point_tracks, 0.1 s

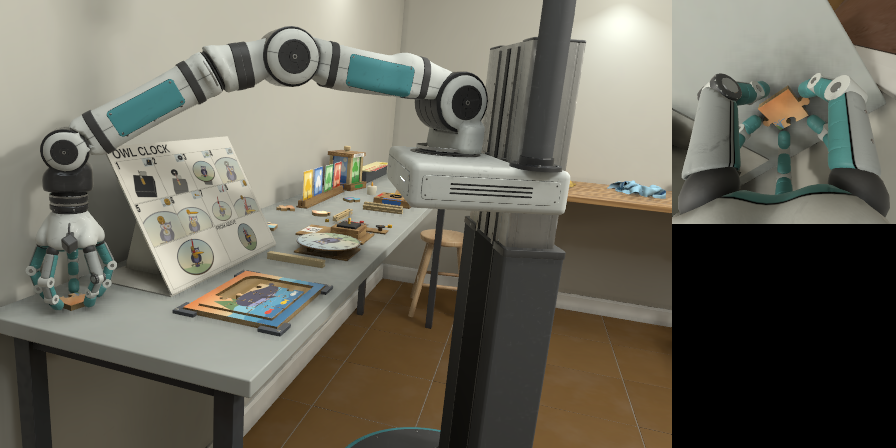R -459 121 959, -6 97 23, -87 -17 47, 64, tips 0 -40 147, 38 -12 147, 24 32 147, -23 33 147, -38 -12 147. Base. Camera 388, 6 -97 -23
0: (69.5, 225.9, 0.931)
1: (88.6, 298.0, 0.939)
2: (57.7, 287.1, 0.978)
3: (0.000, -0.040, 0.147)
4: (0.038, -0.012, 0.147)
5: (0.024, 0.032, 0.147)
6: (-0.023, 0.033, 0.147)
7: (-0.038, -0.012, 0.147)
base: (0.000, 0.000, 0.000)

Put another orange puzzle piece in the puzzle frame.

0: (69.7, 228.5, 0.931)
1: (88.8, 300.5, 0.940)
2: (57.7, 289.4, 0.979)
